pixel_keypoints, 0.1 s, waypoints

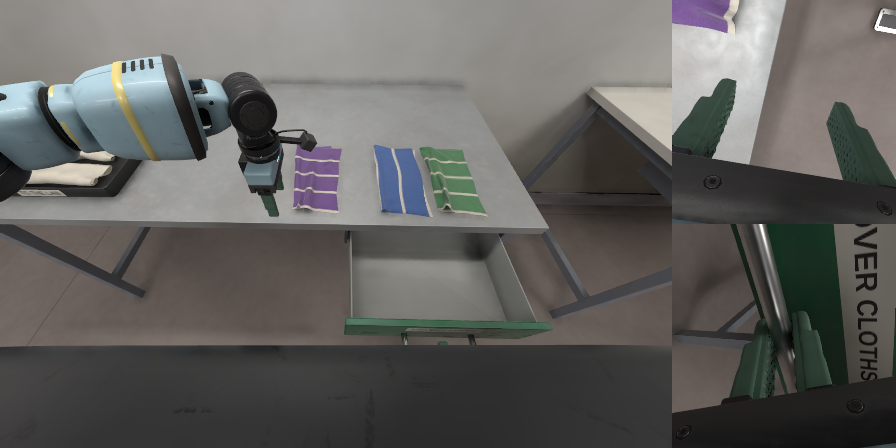R 250 296 548, 2 -49 87, 1 -87 -49, 14. L -134 -58 523, -1 58 81, -1 81 -58, 69. Base. Head 0 55. Camera 1308, 0 -57 -82

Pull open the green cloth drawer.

R631791477605700476608692488 L426393497436484498442439498 B499500500 E504497
